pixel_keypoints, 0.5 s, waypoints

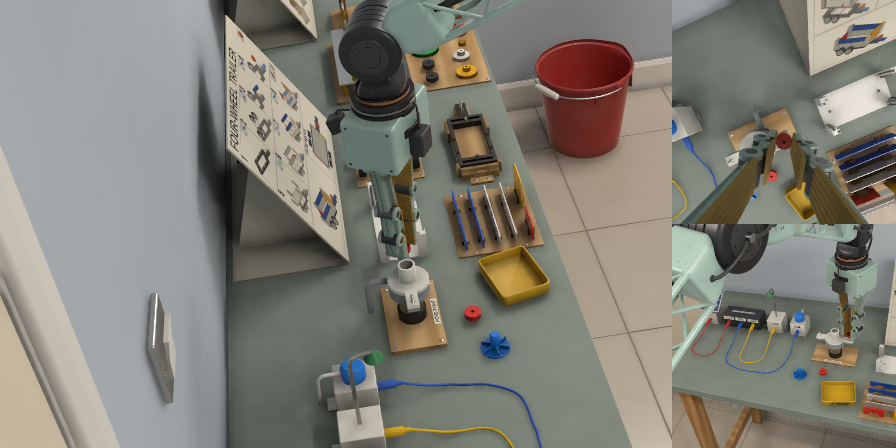R 97 19 1678, 14 77 63, 44 -61 66, 23. Camera 1196, -14 -77 -62

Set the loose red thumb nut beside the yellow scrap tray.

R555414496560516501566503492
